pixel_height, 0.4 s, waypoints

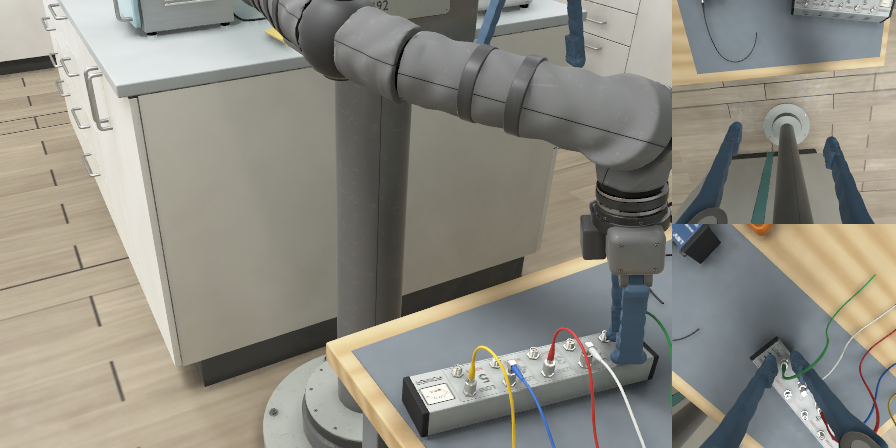R 308 489 561, 17 99 -3, -21 0 -98, 20. L 251 284 883, 0 100 0, -98 0 -21, 124. Camera 546, 0 52 86, 100 1 0

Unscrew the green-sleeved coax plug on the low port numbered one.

R625340057500611500500 L526060262
